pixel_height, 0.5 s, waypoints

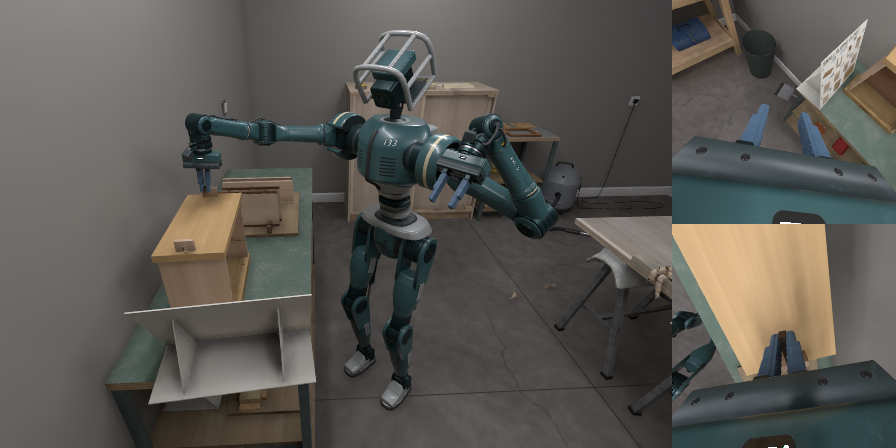R -433 491 1119, -5 100 -6, -100 -6 -7, 9. L 256 377 790, -52 70 -49, -67 1 74, 42. Base. Camera 840, 0 49 87, 100 0 0

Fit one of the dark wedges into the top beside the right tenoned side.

R206196319507497494491 L442199463 B500500500
